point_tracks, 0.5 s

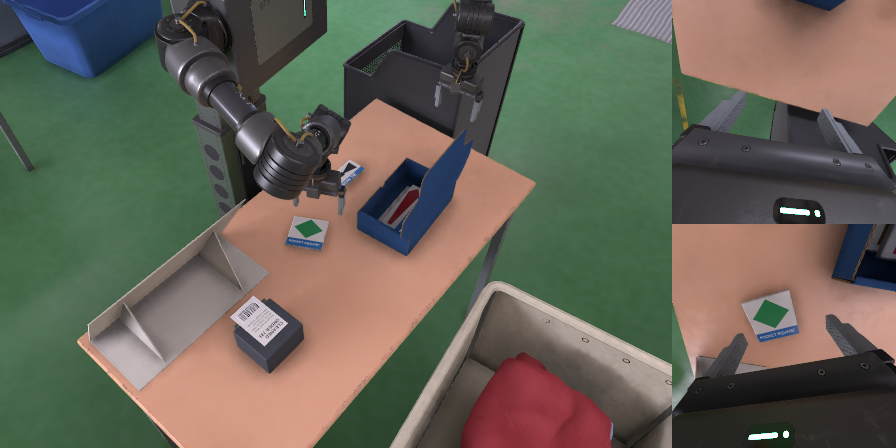R -46 -48 1488, 1 62 78, 97 19 -16, 110. L 338 -324 1613, 1 62 78, -81 -46 37, 101. Base. Camera 1252, -1 -62 -78
0: (315.9, 172.6, 1.394)
1: (293.5, 199.8, 1.499)
2: (341.7, 209.0, 1.478)
10: (461.8, 72.9, 1.519)
11: (436.0, 100.0, 1.636)
12: (474.2, 116.4, 1.591)
base: (0.000, 0.000, 0.000)

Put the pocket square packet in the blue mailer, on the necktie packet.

0: (303.3, 187.5, 1.422)
1: (282.0, 213.8, 1.525)
2: (329.6, 221.8, 1.507)
10: (461.8, 73.1, 1.519)
11: (436.0, 100.2, 1.636)
12: (474.2, 116.6, 1.591)
